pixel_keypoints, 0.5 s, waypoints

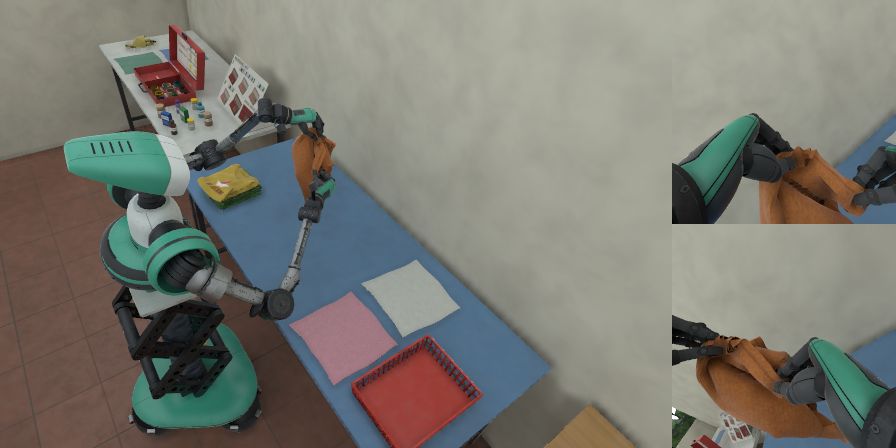R -67 -195 1614, -38 -67 64, 92 -22 32, 0, tips 15 37 125, 22 50 125, 5 48 126, -12 47 121, -27 49 110. L -65 -322 1568, 40 52 76, -85 51 10, 2, tips 16 -36 125, 22 -53 127, 3 -52 127, -12 -48 122, -28 -49 109. Base. Camera 1395, 7 -71 -70

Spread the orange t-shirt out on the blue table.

R495445488480418491485416491t506542476i497476488m500488493r500500500l500500500 L466331501479368501482365502t504458477i497526487m502514492r500501499l500500500
